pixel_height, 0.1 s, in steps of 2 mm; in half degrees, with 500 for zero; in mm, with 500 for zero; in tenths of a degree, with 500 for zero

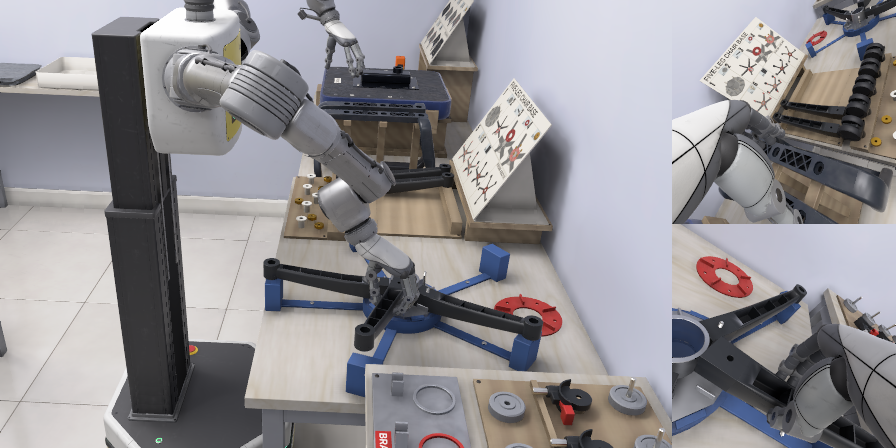R 133 736 1099, -2 100 -4, 94 0 -35, 28, tips 15 28 134, 25 72 135, 7 72 135, -11 72 131. L 32 527 2091, 0 100 0, -75 0 66, 104, tips 9 10 133, 25 -112 135, 6 -113 135, -11 -113 131. Base. Camera 1620, 2 46 89, 100 -4 0

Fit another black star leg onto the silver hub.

R388302440500500500485t504538484i498479493m499489497r500493498 L339068547t500500500i500500500m500500500 B500500500
